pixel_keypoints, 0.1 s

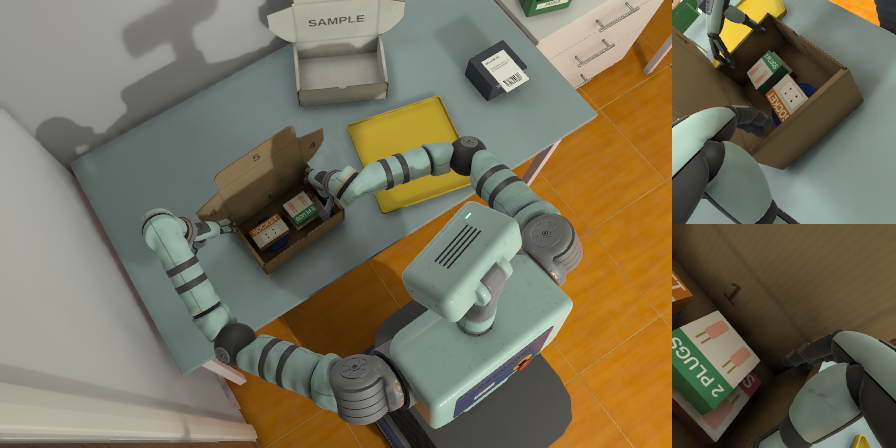R -42 -83 1528, 3 34 94, -67 -69 27, 81, tips 13 -8 104, 18 87 105, 4 87 105. L -297 54 1435, -7 48 87, -76 53 -36, 81, tips 13 27 93, 18 -106 94, 4 -105 95. Base. Camera 2256, -2 -34 -94

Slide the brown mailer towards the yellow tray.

R488412503503463503477424503t500500500i500500500m500500500 L371496500t500500500i500501500m500500500 B500500500
